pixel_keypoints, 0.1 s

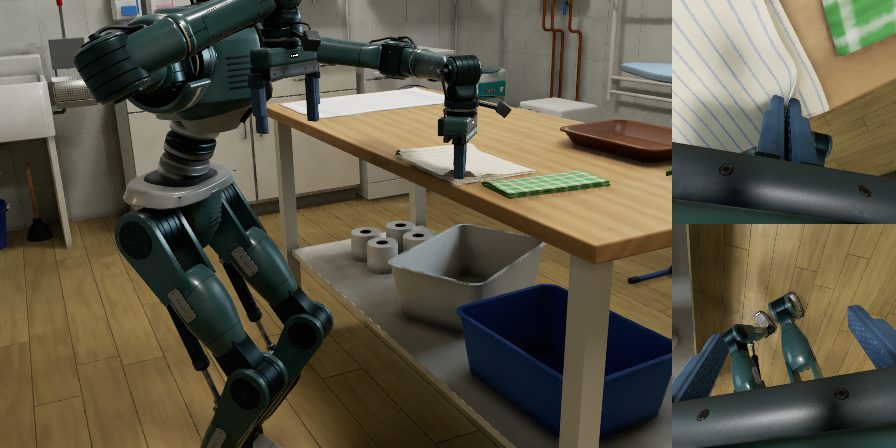R -80 -175 1222, 5 95 32, -66 27 -70, 110. L 258 -108 1522, 3 95 31, -36 30 -88, 2. Camera 944, -5 -95 -31

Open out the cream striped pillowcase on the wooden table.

R447235500 L620330504619416506620414503
